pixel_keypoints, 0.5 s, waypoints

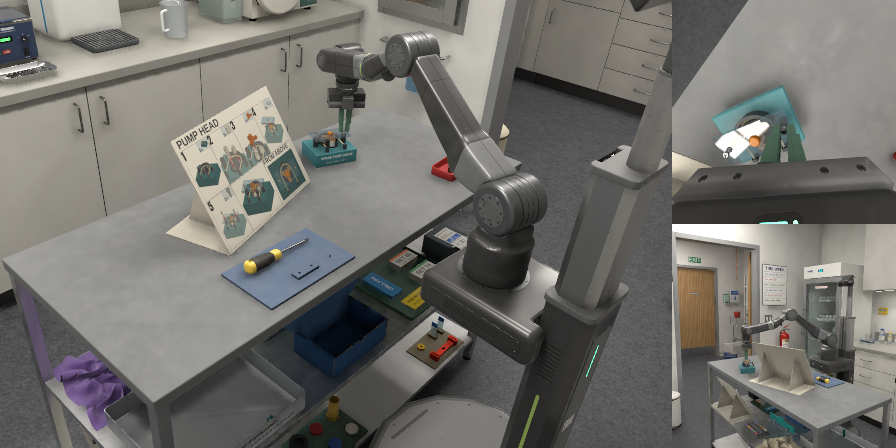R 25 -300 1941, -6 84 54, 99 -3 15, 9. Base. Camera 901, 6 -84 -54

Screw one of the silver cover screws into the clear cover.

R510300500504355501510356499 B500500500
